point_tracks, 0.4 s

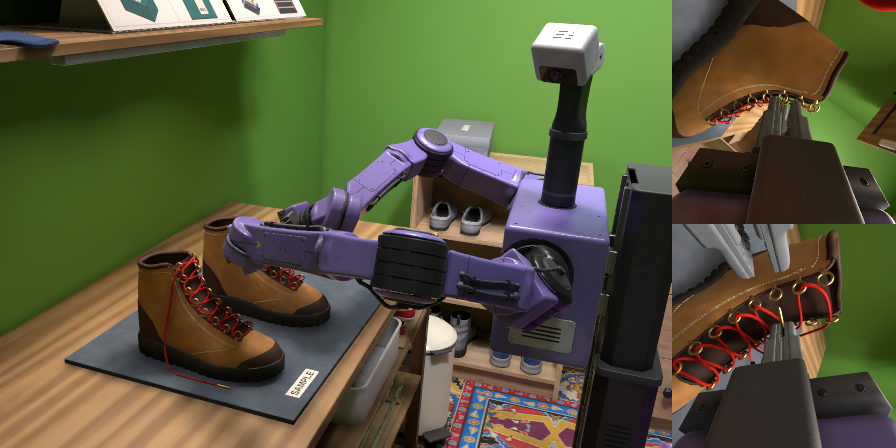R -141 39 1400, -73 30 61, -36 -93 3, 3. L -175 50 1316, -16 9 98, -36 -93 3, 12. Base. Camera 671, 4 -94 -34
0: (308.0, 224.2, 1.327)
1: (269.6, 246.7, 1.400)
2: (265.6, 236.4, 1.401)
10: (247.7, 245.0, 1.198)
11: (243.0, 240.9, 1.317)
12: (248.8, 256.1, 1.316)
base: (0.000, 0.000, 0.000)

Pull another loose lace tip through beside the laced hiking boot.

0: (305.2, 225.6, 1.322)
1: (266.1, 247.2, 1.394)
2: (262.7, 238.2, 1.395)
10: (247.9, 245.3, 1.215)
11: (242.7, 241.8, 1.333)
12: (248.5, 256.8, 1.332)
